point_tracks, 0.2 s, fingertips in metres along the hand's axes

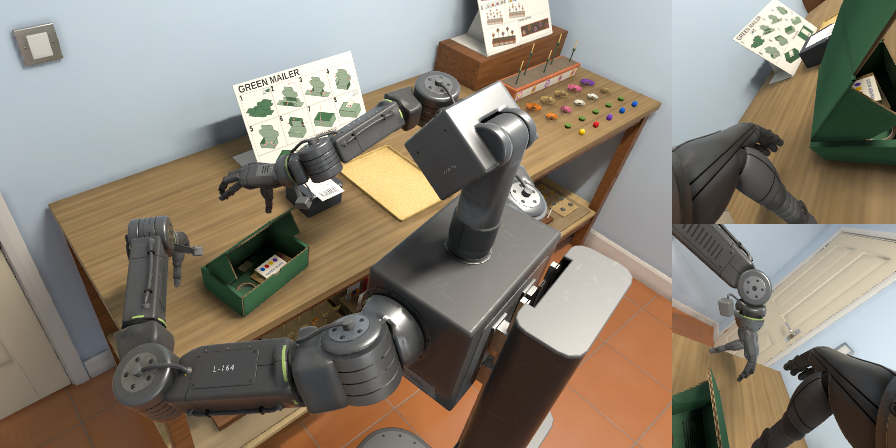R -188 -45 1099, -39 55 74, -92 -31 -26, 81, tips 12 -11 103, 18 88 105, 3 90 105, -10 90 102, -24 88 86. L -337 91 1150, -5 76 65, 4 65 -76, 81, tips 13 11 103, 17 -89 104, 3 -89 105, -10 -90 103, -23 -85 87. Base. Camera 1770, 5 -74 -67
0: (261.5, 165.1, 1.010)
1: (267.7, 208.8, 1.111)
2: (221.3, 193.4, 1.086)
3 thumb: (0.012, -0.011, 0.103)
4 index: (0.018, 0.088, 0.105)
5 middle: (0.003, 0.090, 0.105)
6 ring: (-0.010, 0.090, 0.102)
7 little: (-0.024, 0.088, 0.086)
10: (172.3, 223.0, 1.072)
11: (176.1, 281.6, 1.112)
12: (184.4, 248.7, 1.188)
13 thumb: (0.013, 0.011, 0.103)
14 index: (0.017, -0.089, 0.104)
15 middle: (0.003, -0.089, 0.105)
16 ring: (-0.010, -0.090, 0.103)
17 little: (-0.023, -0.085, 0.087)
base: (0.000, 0.000, 0.000)

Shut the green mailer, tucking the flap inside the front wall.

0: (261.7, 164.9, 1.010)
1: (268.0, 208.7, 1.112)
2: (221.7, 193.3, 1.086)
3 thumb: (0.012, -0.010, 0.103)
4 index: (0.018, 0.089, 0.104)
5 middle: (0.004, 0.089, 0.106)
10: (176.3, 216.8, 1.086)
11: (174.2, 274.9, 1.124)
12: (191.9, 244.1, 1.201)
13 thumb: (0.013, 0.010, 0.104)
17 little: (-0.024, -0.087, 0.086)
